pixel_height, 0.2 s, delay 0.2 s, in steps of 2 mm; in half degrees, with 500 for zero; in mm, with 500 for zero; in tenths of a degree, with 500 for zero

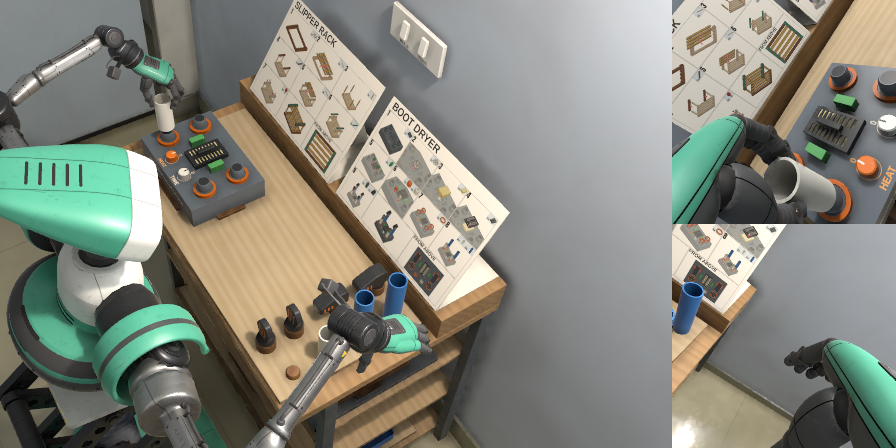R 160 1273 737, 0 100 0, 84 0 54, 96, tips 15 -12 123, 21 106 124, 4 106 125, -13 107 122, -28 104 102. L -371 1403 1523, 0 100 0, -100 0 -6, 34, tips 15 -21 124, 25 -70 125, 6 -69 125, -10 -43 56, -22 -42 51. Base. Camera 2378, 4 77 63, 100 -5 0

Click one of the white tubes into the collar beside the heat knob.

R387352552 L162103484500500500486t503467489i497517495m499516494r500501500l501501500 B500500500
